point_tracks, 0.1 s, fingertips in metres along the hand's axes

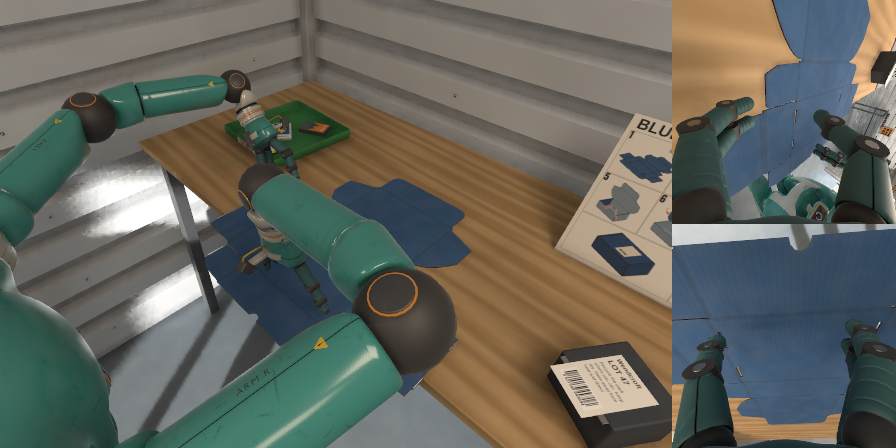R -74 106 759, 11 67 74, -69 -48 54, 126, tips 0 -76 145, 12 74 146, -12 74 146. L -115 -105 965, 48 87 14, 51 -15 -85, 66, tips 0 42 145, 12 -40 146, -12 -41 146. Base. Camera 1424, 0 -76 -65
0: (280.6, 239.1, 0.671)
1: (321.3, 304.6, 0.720)
2: (270.3, 259.8, 0.799)
3 thumb: (0.000, -0.076, 0.145)
4 index: (0.012, 0.074, 0.146)
5 middle: (-0.012, 0.074, 0.146)
10: (259.2, 131.3, 0.949)
11: (293.2, 173.1, 0.929)
12: (278.0, 182.0, 1.002)
13 thumb: (0.000, 0.042, 0.145)
14 index: (0.012, -0.040, 0.146)
15 middle: (-0.012, -0.041, 0.146)
base: (0.000, 0.000, 0.000)

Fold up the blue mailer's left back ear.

0: (280.7, 239.1, 0.671)
1: (321.3, 304.6, 0.720)
2: (270.4, 259.7, 0.799)
4 index: (0.012, 0.073, 0.146)
5 middle: (-0.012, 0.073, 0.146)
10: (268.4, 131.3, 0.955)
11: (301.9, 171.8, 0.928)
12: (286.7, 182.5, 1.002)
13 thumb: (0.000, 0.043, 0.145)
15 middle: (-0.012, -0.042, 0.146)
